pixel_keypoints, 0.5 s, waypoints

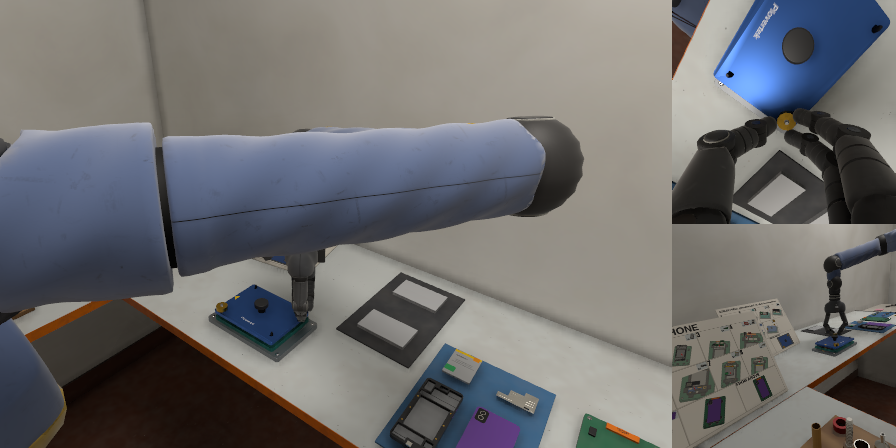R -76 185 998, -3 88 47, -1 -47 88, 14, tips 0 -21 178, 15 21 178, -15 11 176. Base. Camera 695, 4 -88 -47

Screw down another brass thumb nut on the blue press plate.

R463554501460630498466614503t500498499i500501499m500508501
